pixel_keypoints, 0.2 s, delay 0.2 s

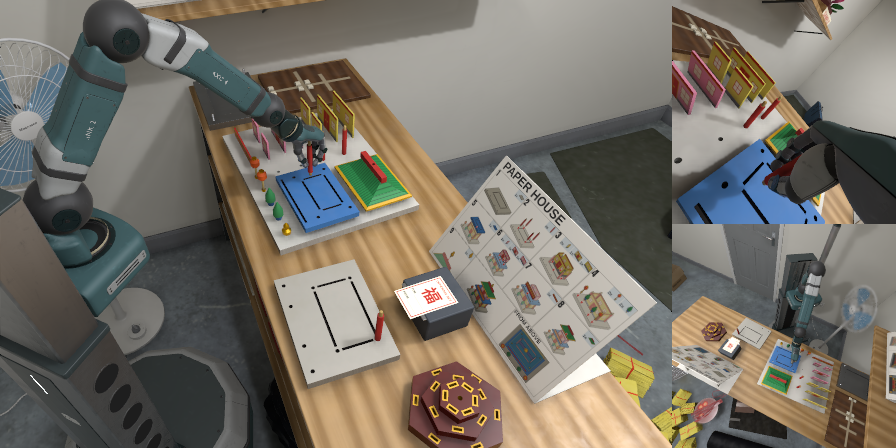R -70 -165 1284, -1 69 72, 81 -42 41, 7, tips 15 35 124, 24 56 125, 6 58 126. Base. Camera 928, 1 -70 -72

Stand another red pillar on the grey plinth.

R484387444481446450488444446t501504499i499498499m500497498 B500500500
